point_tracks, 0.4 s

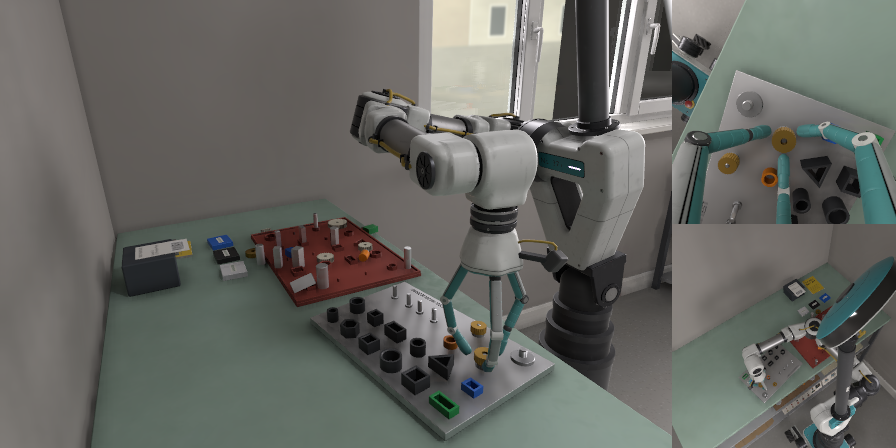R 222 193 674, 6 94 34, -91 18 -36, 38, tips 0 -25 200, 22 13 200, -22 12 200. Base. Camera 1301, -5 -94 -34
0: (488.0, 280.3, 0.633)
1: (498.2, 346.6, 0.685)
2: (467.6, 357.7, 0.664)
3: (0.000, -0.025, 0.200)
4: (0.022, 0.013, 0.200)
5: (-0.022, 0.012, 0.200)
base: (0.000, 0.000, 0.000)

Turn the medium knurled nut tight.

0: (488.0, 280.8, 0.634)
1: (480.1, 342.9, 0.697)
2: (486.7, 362.2, 0.654)
3: (0.000, -0.020, 0.200)
4: (0.018, 0.010, 0.200)
5: (-0.017, 0.010, 0.200)
